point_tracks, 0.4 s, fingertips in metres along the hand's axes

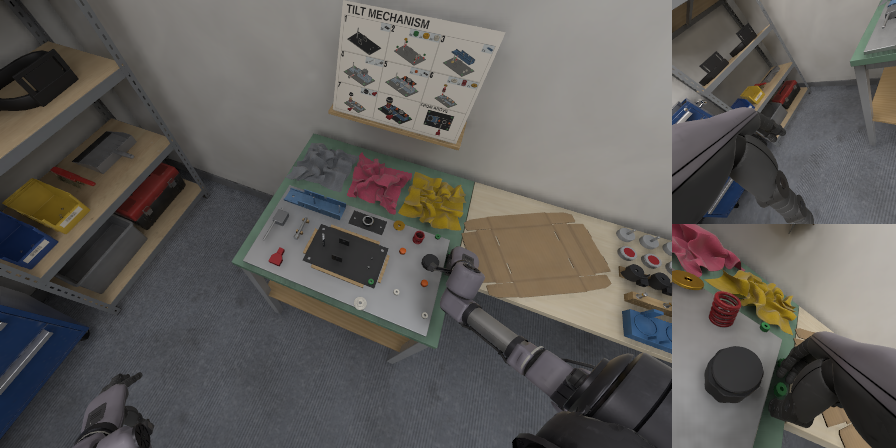R 373 138 948, 4 44 90, 49 -79 37, 30, tips 15 24 124, 22 69 126, 5 69 125, -11 40 66, -27 38 60. L -447 408 664, 0 50 87, 58 71 -41, 96, tips 15 12 123, 26 -105 124, 5 -106 125, -16 -106 122, -40 -102 103. Base. Head -36 60. Camera 1668, 0 -50 -87
0: (461.9, 252.3, 0.841)
1: (446.3, 271.8, 0.939)
2: (451.6, 258.8, 0.957)
3 thumb: (0.015, 0.024, 0.124)
4 index: (0.022, 0.069, 0.126)
5 middle: (0.005, 0.069, 0.125)
6 ring: (-0.011, 0.040, 0.066)
7 little: (-0.027, 0.038, 0.060)
10: (103.4, 403.2, 0.560)
11: (147.8, 426.2, 0.640)
12: (132.2, 377.8, 0.687)
13 thumb: (0.015, 0.012, 0.123)
14 index: (0.026, -0.105, 0.124)
15 middle: (0.005, -0.106, 0.125)
16 ring: (-0.016, -0.106, 0.122)
17 little: (-0.040, -0.102, 0.103)
base: (0.000, 0.000, 0.000)
head: (-0.620, 1.049)

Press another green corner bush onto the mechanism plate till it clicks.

0: (462.0, 252.2, 0.840)
1: (446.9, 270.2, 0.941)
2: (451.1, 260.1, 0.955)
3 thumb: (0.015, 0.031, 0.124)
4 index: (0.021, 0.061, 0.126)
5 middle: (0.005, 0.062, 0.125)
7 little: (-0.027, 0.038, 0.059)
10: (103.4, 403.2, 0.560)
11: (147.8, 426.1, 0.640)
12: (132.2, 377.7, 0.688)
head: (-0.618, 1.049)
